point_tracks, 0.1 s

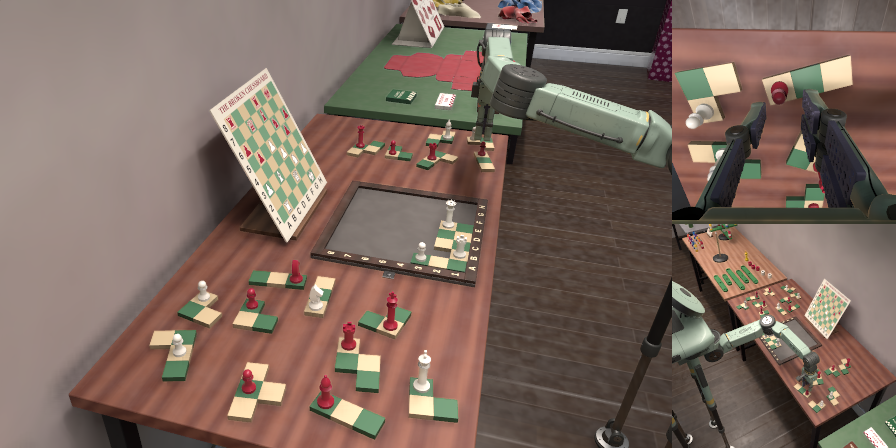R 421 -264 1660, 0 85 52, -27 50 -82, 35. Base. Camera 731, 1 -85 -53
0: (488.6, 89.1, 1.598)
1: (483.3, 126.7, 1.683)
2: (482.0, 133.8, 1.637)
base: (0.000, 0.000, 0.000)

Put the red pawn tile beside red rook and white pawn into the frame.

0: (488.5, 90.1, 1.603)
1: (483.0, 127.2, 1.689)
2: (481.7, 134.5, 1.644)
